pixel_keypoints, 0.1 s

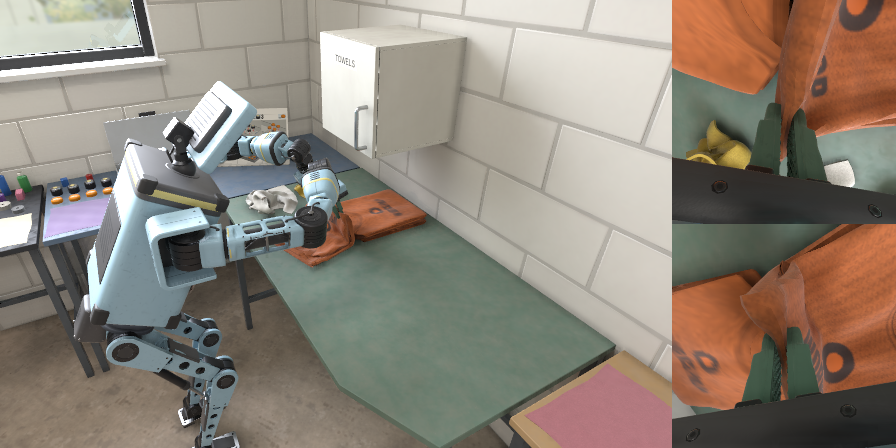R 13 -38 1623, 32 71 63, -84 52 -17, 7. L -75 -129 1769, 31 71 63, -84 52 -17, 7. Base. Camera 950, -1 -85 -52

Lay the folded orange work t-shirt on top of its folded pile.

R492449506505483505501485507 L474418507482453508486450507 B500500500
